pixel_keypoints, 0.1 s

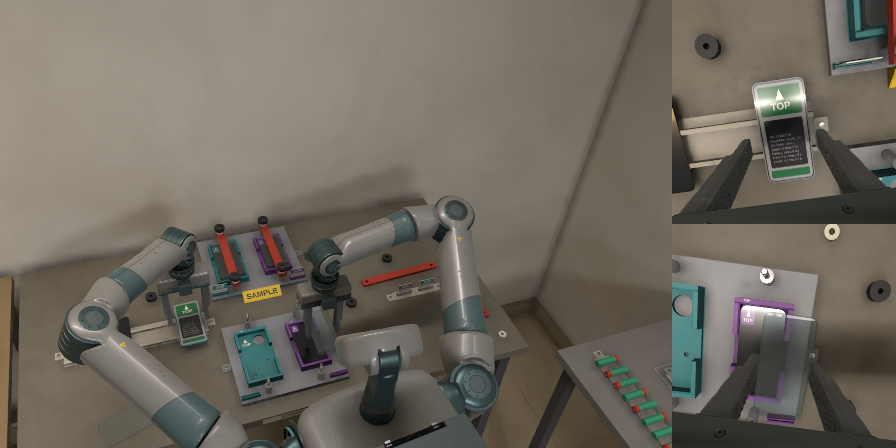R -35 274 1689, -4 76 65, 95 -18 27, 64. L -394 244 1726, -5 76 65, 94 -18 28, 84. Base. Camera 1379, 5 -76 -65

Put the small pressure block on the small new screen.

R472614498458666499485656498 L348590501372630501333642501 B500500500
